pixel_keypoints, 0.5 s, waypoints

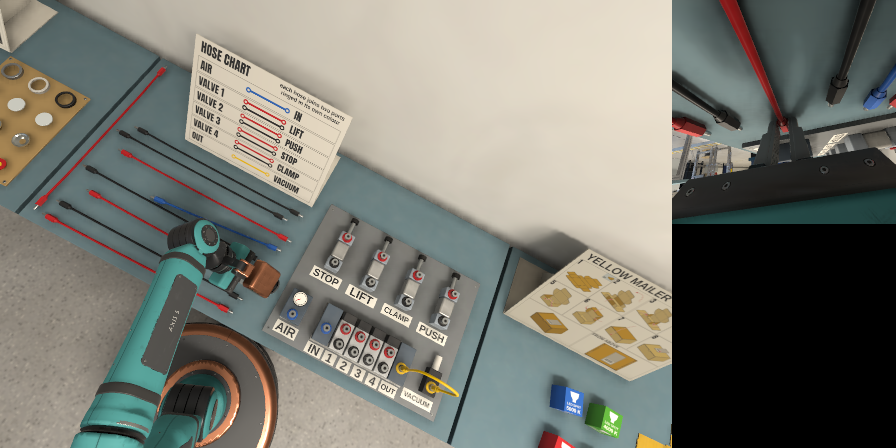R -210 155 920, 44 53 72, 45 -83 34, 14. Base. Camera 961, 17 -30 -94

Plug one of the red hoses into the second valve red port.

R390554460419592465423581460 B500500500
